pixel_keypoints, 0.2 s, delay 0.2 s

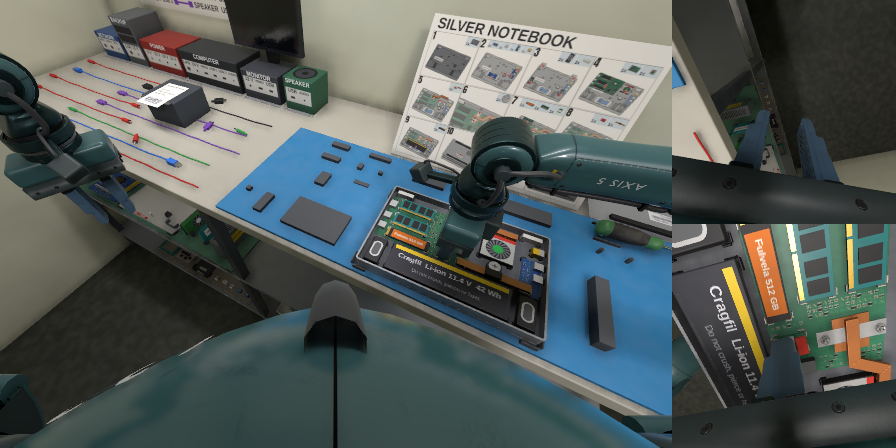R 191 46 476, 1 62 79, 47 -70 54, 0. L -367 -24 451, 1 63 78, -82 45 -35, 30. Base. Head 0 51. Camera 438, 0 -62 -78

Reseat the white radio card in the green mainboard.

R638458487609538487612523493 L221386501 B500500500
